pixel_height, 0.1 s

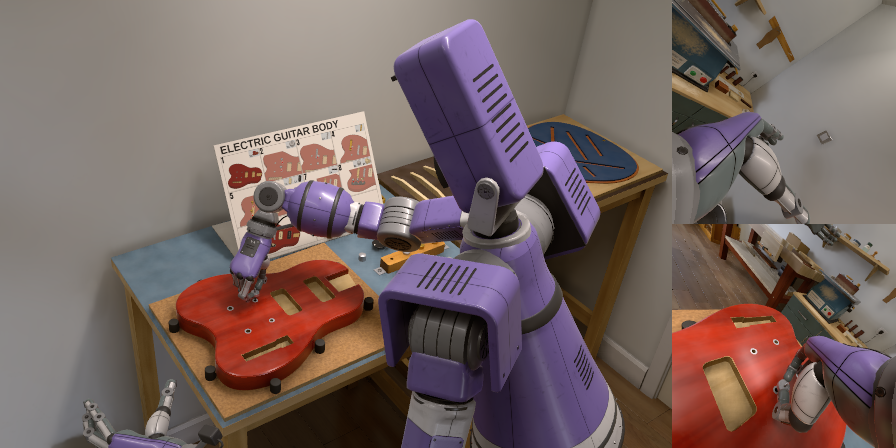R -126 1112 1280, 1 100 2, -46 2 -89, 6, tips 17 32 106, 18 61 108, 6 45 63, -10 43 56. L -257 872 765, -29 0 96, 95 -12 29, 96, tips 15 12 123, 21 -106 124, 4 -106 125, -13 -107 122. Base. Camera 1181, 3 58 81, 100 -5 0

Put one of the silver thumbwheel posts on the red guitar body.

R252295067504500498494t500504498i501493497m500500500r500500500 L130397309 B500500500
